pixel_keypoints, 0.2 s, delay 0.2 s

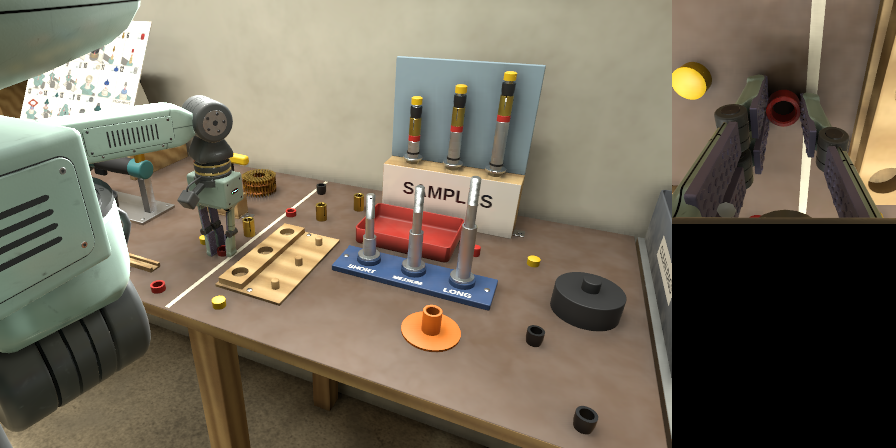R -217 40 908, 0 89 47, 90 20 -38, 22. Base. Camera 1236, -1 -88 -47

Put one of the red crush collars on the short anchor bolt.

R385406470385494471401500473 B500500500
